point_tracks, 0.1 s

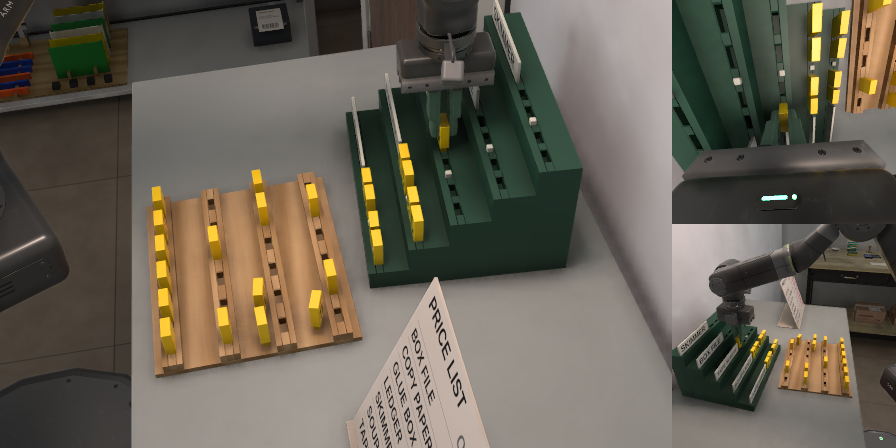R 136 -126 1171, 6 70 72, -99 10 -2, 11. Base. Camera 901, -6 -69 -72
0: (444.6, 44.8, 1.085)
1: (454.3, 122.5, 1.172)
2: (430.2, 125.0, 1.171)
base: (0.000, 0.000, 0.000)

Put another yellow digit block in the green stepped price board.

0: (444.4, 51.0, 1.092)
1: (449.8, 128.2, 1.178)
2: (434.3, 129.8, 1.178)
